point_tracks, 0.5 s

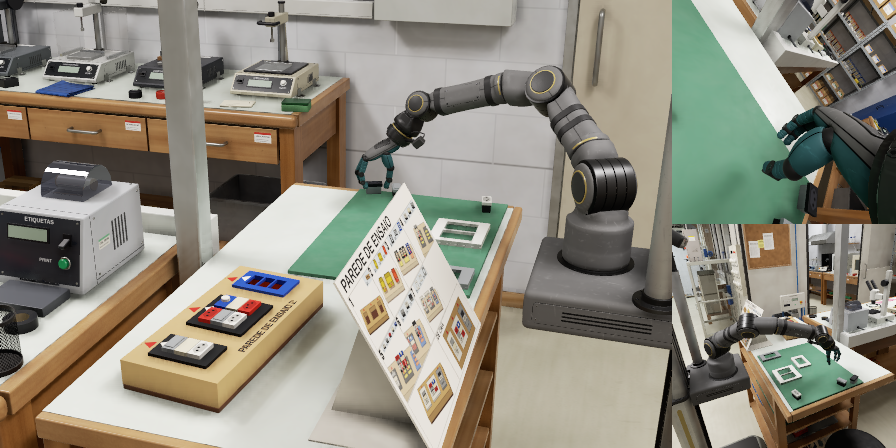R 95 -96 2131, 0 92 38, -100 -1 4, 36, tips 13 15 105, 18 64 105, 4 64 105. Base. Camera 793, 0 -93 -38
0: (375.5, 134.5, 2.085)
1: (386.6, 183.0, 2.130)
2: (363.0, 182.7, 2.132)
3: (0.013, 0.015, 0.105)
4: (0.018, 0.064, 0.105)
5: (0.004, 0.064, 0.105)
base: (0.000, 0.000, 0.000)

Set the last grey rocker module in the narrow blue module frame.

0: (396.8, 128.5, 2.174)
1: (406.9, 175.0, 2.220)
2: (384.1, 175.2, 2.219)
3: (0.013, 0.014, 0.105)
5: (0.004, 0.063, 0.105)
